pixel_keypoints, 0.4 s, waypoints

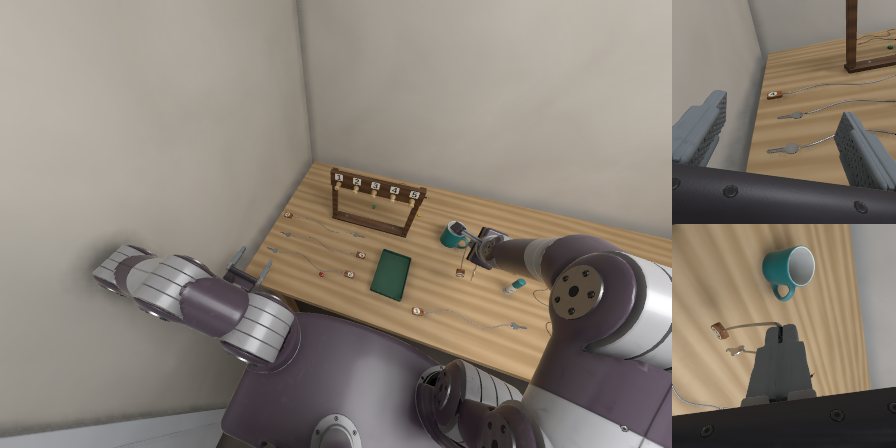R 409 61 660, 30 0 95, 40 -91 -13, 2. L -284 118 801, 33 -71 63, 87 48 9, 94. Camera 1622, 0 -60 -80

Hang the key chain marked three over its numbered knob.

R600502583586500574588494577 L400592500
